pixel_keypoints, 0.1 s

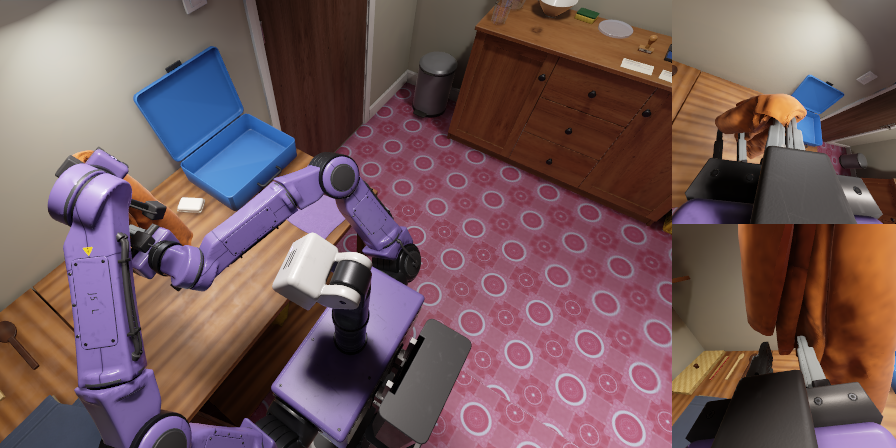R -456 29 786, -90 -27 35, 42 -77 49, 36. L -413 -90 645, -51 -29 81, 58 -81 7, 5. Base. Camera 1085, -3 -55 -83

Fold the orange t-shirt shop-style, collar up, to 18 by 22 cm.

R325545500274533502291506498 L259442500264414499256427500 B500500500
